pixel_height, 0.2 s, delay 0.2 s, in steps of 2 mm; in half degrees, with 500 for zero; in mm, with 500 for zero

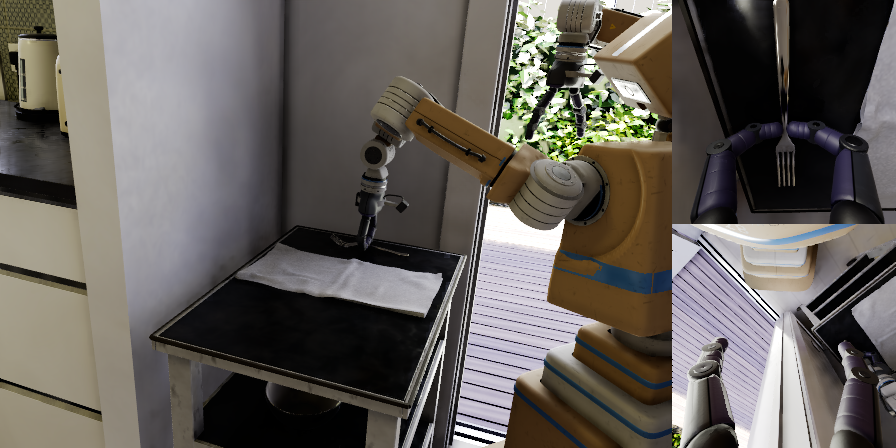R 481 193 1172, 0 100 0, -91 0 -42, 126, tips 0 -74 146, 0 74 147. L 95 500 1221, -5 100 2, -33 0 -94, 3, tips 0 11 130, 0 -8 130. Camera 1182, 2 34 94, 100 -5 0

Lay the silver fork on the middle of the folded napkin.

R555131495 L364243346500500500497t500498499i500503498
